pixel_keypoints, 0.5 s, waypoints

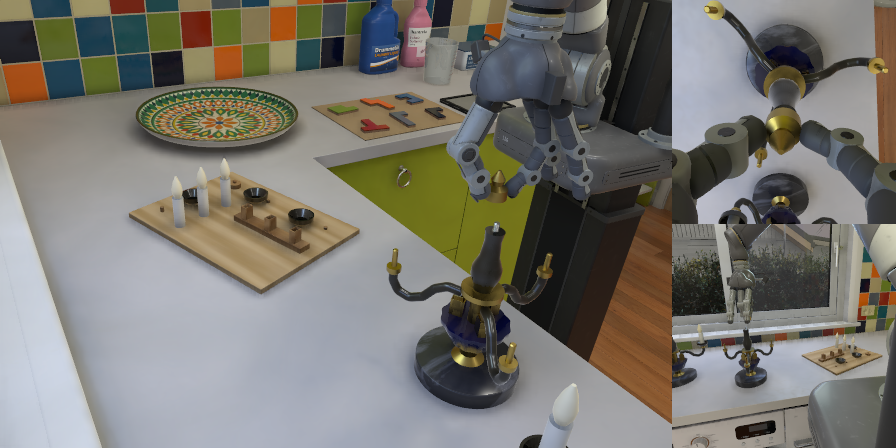R 202 -52 721, -6 86 50, 96 -10 28, 22, tips 0 -25 175, 30 95 177, 0 21 177, -30 100 175. Camera 609, 5 -86 -50

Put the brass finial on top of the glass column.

R689320500658462501677459497t500509497i500500500m500488496r500500500
